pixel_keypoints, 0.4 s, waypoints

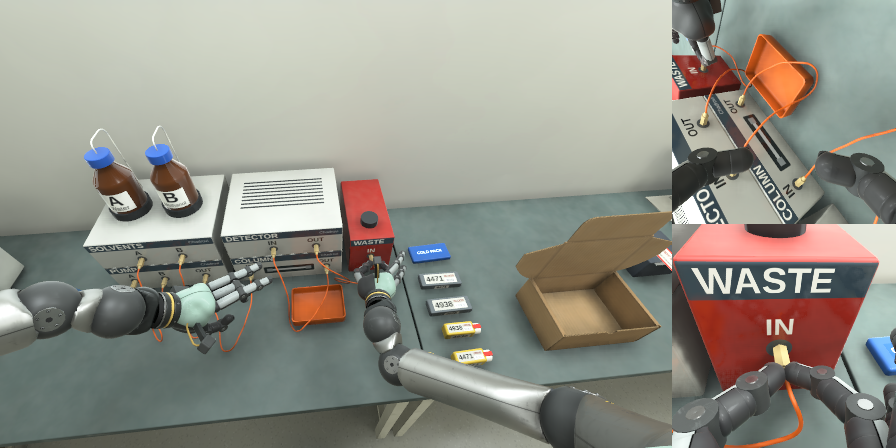R 100 110 866, 3 -43 90, 99 -10 -7, 0, tips 0 -8 143, 23 81 144, 0 7 145, -23 82 144. L -201 177 667, 56 20 81, -60 77 23, 40, tips 0 30 129, 23 -102 129, 0 -28 130, -23 -98 133. Base. Camera 799, 0 -67 -74

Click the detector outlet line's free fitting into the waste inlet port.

R540595509532554507539554507t500519490i500497500m500469481r500498501 L350624504395639505412606503t500500500i500500500m500500500r500495495 B500500500
